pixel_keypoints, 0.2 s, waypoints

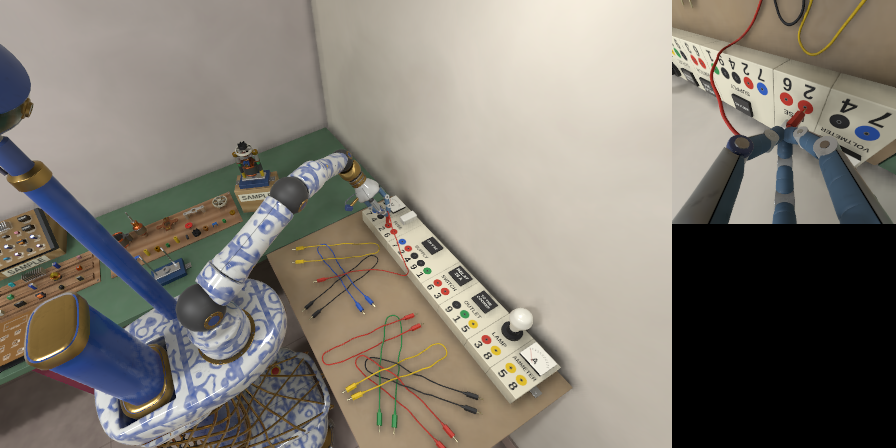R 177 -43 1220, 63 66 39, 2 -52 85, 0, tips 0 -7 148, 5 4 147, -7 6 148. Base. Camera 1052, -10 -64 -76

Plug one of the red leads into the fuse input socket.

R529448503t500507497i493495496m508493495 B500500500
